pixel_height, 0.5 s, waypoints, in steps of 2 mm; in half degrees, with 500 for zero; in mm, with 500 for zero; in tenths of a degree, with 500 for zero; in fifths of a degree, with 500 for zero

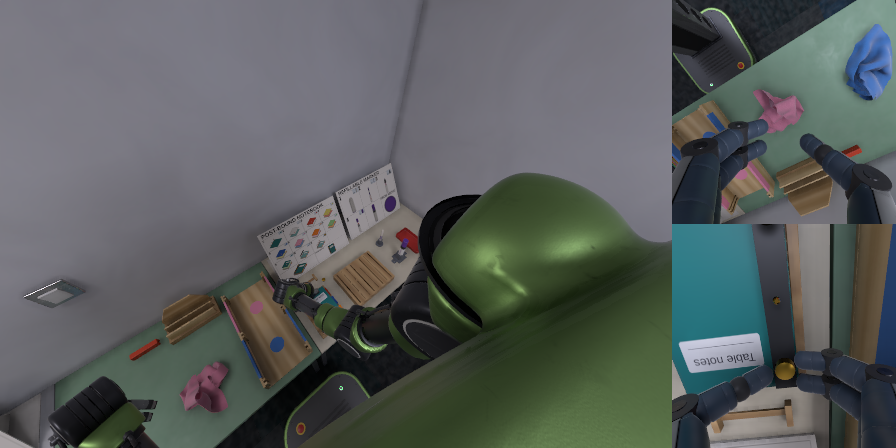R -132 1010 375, -1 100 -2, -79 -1 -61, 19, tips 0 -18 129, 12 18 131, -12 18 131. L -497 730 -2, 0 100 0, -100 0 -7, 32, tips 0 25 145, 12 -24 147, -12 -24 147. Base. Head -39 50. Camera 1814, 0 77 64, 100 0 0

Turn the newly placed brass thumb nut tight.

R305302402502358501489t500505500i500495500m500494499 L135411542500500500501t500500500i500500500m500500500 B500500500
